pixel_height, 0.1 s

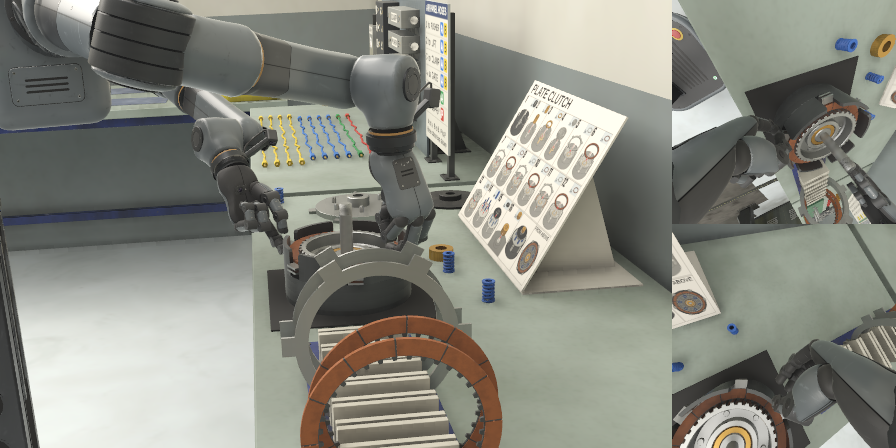R 65 364 1131, -30 79 54, 46 61 -64, 15, tips 17 33 123, 25 66 125, 6 64 125, -13 42 60. L -108 371 1275, 49 -7 -87, -3 -100 7, 0, tips 35 -78 95, 30 -111 120, 6 -40 65, -13 -38 59. Base. Camera 493, -1 29 96, 100 4 0

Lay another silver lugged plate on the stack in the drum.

R398216161494506499504t499496501i500499499m500502500r500499505 L275213123500500500500t500500500i500506502m500500500r500500500 B500500500
